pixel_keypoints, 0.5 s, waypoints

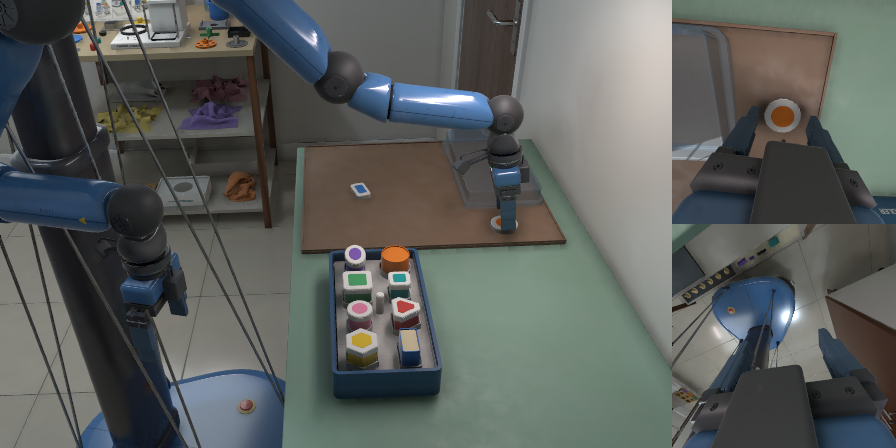R -269 166 1019, 3 83 56, -23 55 -80, 94. L 353 -22 1351, 16 82 54, -9 56 -82, 69. Base. Camera 793, -3 -83 -56

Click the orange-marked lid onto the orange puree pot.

R314567500 L665421509668507516665483501 B500500500
